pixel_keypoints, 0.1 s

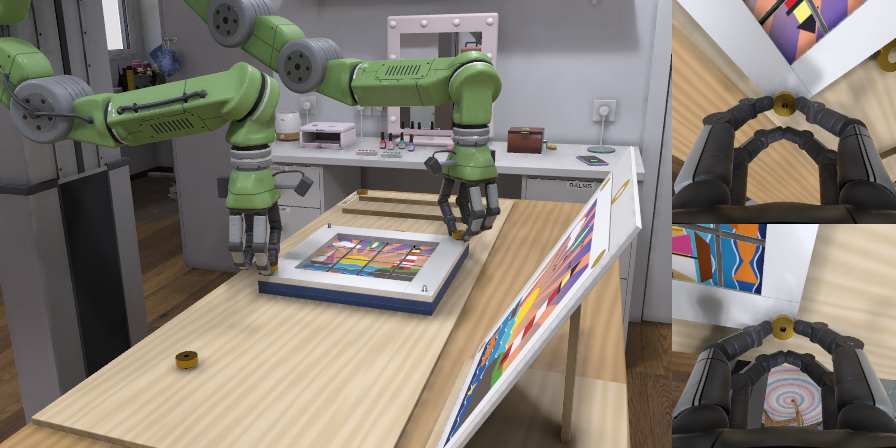R -119 60 1007, 3 96 29, -17 29 -94, 19, tips 18 -18 146, 18 17 146, -18 6 142, -18 -4 141. L 228 10 1139, 3 96 29, -47 -24 85, 20, tips 18 18 146, 18 -18 146, -18 -5 142, -18 5 142. Base. Camera 400, -3 -96 -29

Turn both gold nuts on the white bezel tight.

R420441508430550498419556517t500524489i500467483m500481490r500519490 L634407492631506488634512496t500477489i500534483m500520488r500481490 B500500500
